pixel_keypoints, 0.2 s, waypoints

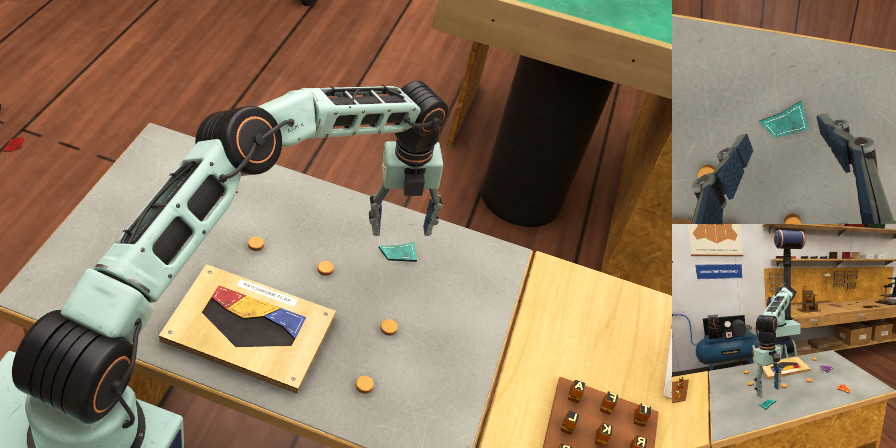R 122 1 1610, -5 67 74, 100 0 6, 83. Base. Camera 1209, 10 -70 -71

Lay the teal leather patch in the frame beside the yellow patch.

R574438513537507509592509511 B500500500
